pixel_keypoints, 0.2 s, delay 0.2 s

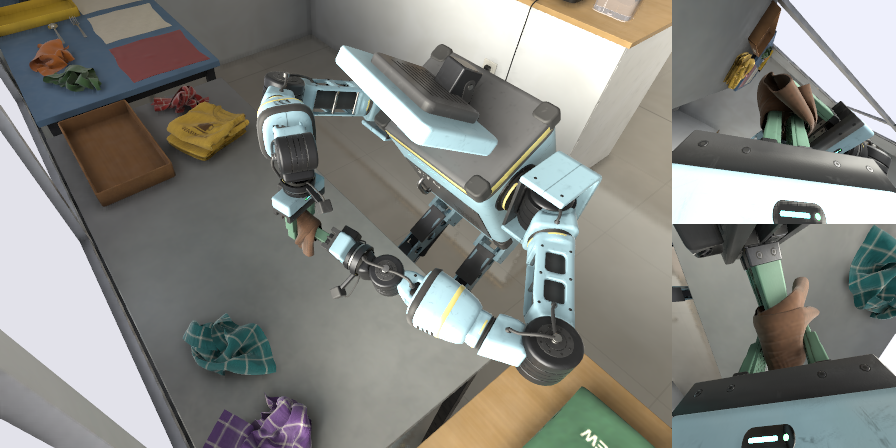R -77 4 972, -2 65 76, -61 60 -52, 43. L -62 8 962, -79 -46 40, -28 -31 -91, 8. Base. Camera 954, 0 -65 -76

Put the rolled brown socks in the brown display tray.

R462444500472490498456513502 L518546497471502494476510500 B500500500
